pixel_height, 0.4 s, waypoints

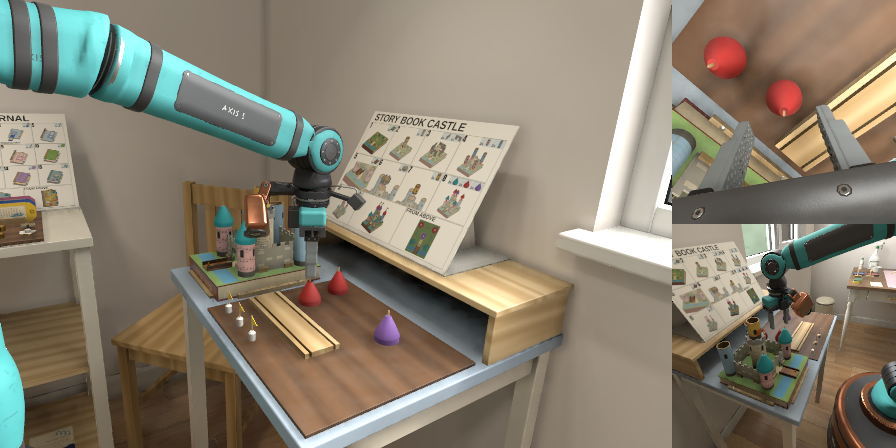R -35 328 811, 0 100 0, 6 0 -100, 58. Camera 415, 1 29 96, 100 -4 0

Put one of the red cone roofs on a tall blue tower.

R309294021500500500500
